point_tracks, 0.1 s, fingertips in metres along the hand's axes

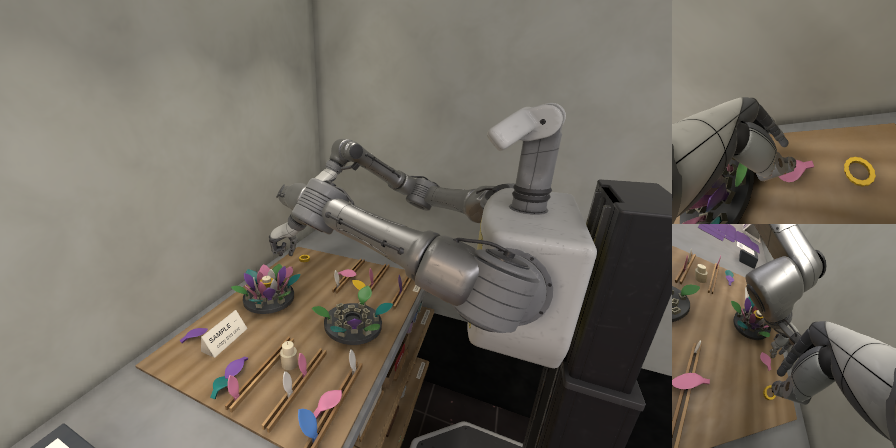R -52 -50 1205, 3 93 37, -87 21 -45, 4, tips 15 32 134, 18 56 133, 7 47 80, -11 44 71. L -185 105 1207, 6 81 58, 100 -2 -7, 9, tips 16 -32 134, 16 -69 135, 7 -47 81, -11 -43 71. Base. Camera 641, -3 -92 -38
0: (319.3, 177.0, 1.160)
1: (323.6, 208.6, 1.211)
2: (317.9, 209.8, 1.200)
3 thumb: (0.015, 0.032, 0.134)
4 index: (0.018, 0.056, 0.133)
5 middle: (0.007, 0.047, 0.080)
6 ring: (-0.011, 0.044, 0.071)
10: (279.2, 225.2, 1.138)
11: (288.5, 251.6, 1.206)
12: (280.5, 251.8, 1.208)
13 thumb: (0.016, -0.032, 0.134)
14 index: (0.016, -0.069, 0.135)
15 middle: (0.007, -0.047, 0.081)
16 ring: (-0.011, -0.043, 0.071)
base: (0.000, 0.000, 0.000)

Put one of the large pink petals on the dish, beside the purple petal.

0: (317.9, 176.7, 1.152)
1: (323.6, 208.1, 1.206)
2: (315.6, 209.9, 1.191)
3 thumb: (0.016, 0.032, 0.134)
4 index: (0.015, 0.075, 0.136)
10: (285.0, 226.6, 1.168)
11: (291.6, 254.1, 1.229)
12: (284.0, 253.6, 1.233)
15 middle: (0.007, -0.047, 0.080)
